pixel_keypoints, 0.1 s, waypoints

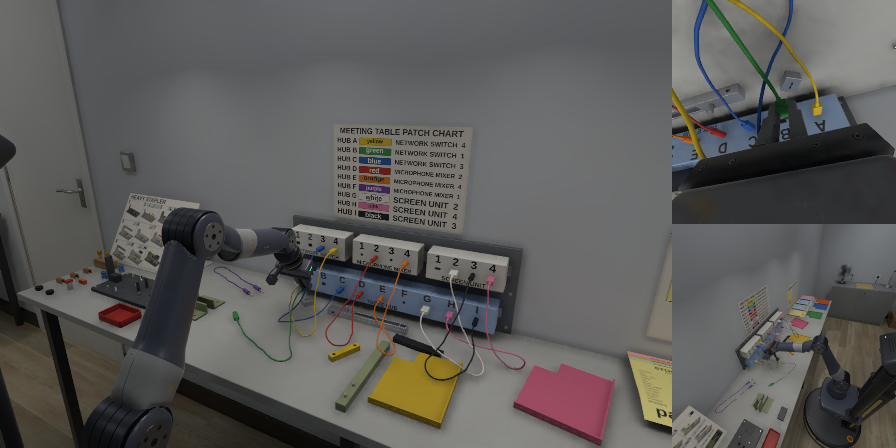R -97 194 1249, 25 66 70, -89 -13 44, 15. Base. Camera 640, -1 -96 -29

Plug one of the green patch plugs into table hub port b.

R462558515476591516471590511 B500501500
